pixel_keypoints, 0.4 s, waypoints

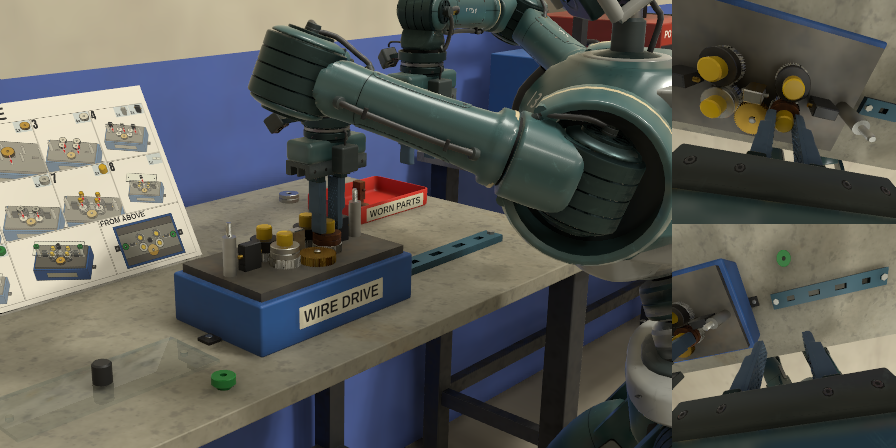R 124 -106 1435, 0 96 29, 69 -21 69, 45. L -12 -3 1336, 0 96 28, 70 -20 69, 21. Base. Camera 514, 0 -96 -29

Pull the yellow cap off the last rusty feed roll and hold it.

R583273499 L489343494496468491482474497 B500500500
